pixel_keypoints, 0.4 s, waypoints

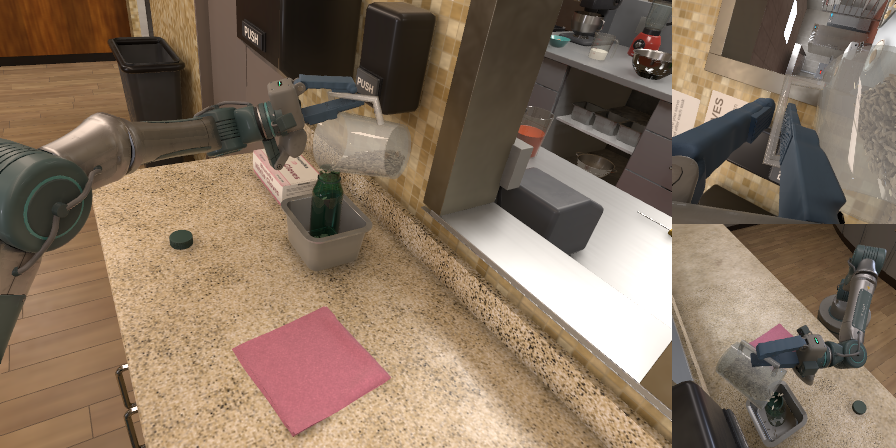R 36 -228 832, 97 -26 1, 19 74 64, 13. Camera 668, 9 -82 -57

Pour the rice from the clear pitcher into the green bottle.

R460325510523298519524315508
